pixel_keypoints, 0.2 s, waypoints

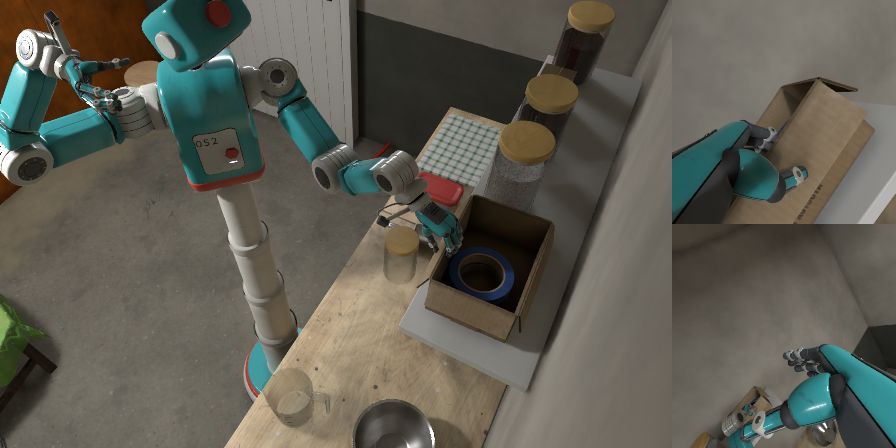R -321 -213 786, 100 -2 -3, 0 85 -52, 63, tips 10 -8 81, 14 69 82, 3 70 83, -8 70 80, -19 69 68. L 189 48 940, 26 76 59, -71 -27 66, 14, tips 11 -18 82, 14 -43 82, 2 -40 83, -9 -39 80, -18 -40 72. Camera 1443, -5 -60 -80

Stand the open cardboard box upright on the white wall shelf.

R204285501289253501277313501 L597469514602544508612549517t498477490i500511496m501509495r501505498l501501500
